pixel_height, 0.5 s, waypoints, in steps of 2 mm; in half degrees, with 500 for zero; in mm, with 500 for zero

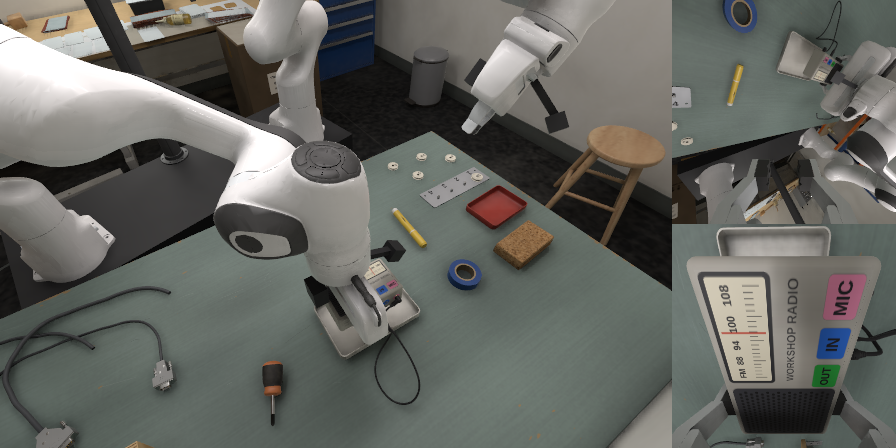R -11 494 275, 4 100 -1, 48 -3 -88, 70. L 204 311 479, -54 80 -24, -47 -53 -71, 24. Camera 1399, -4 75 66, 100 5 0

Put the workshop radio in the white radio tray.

R348298433501500503490 L472124544
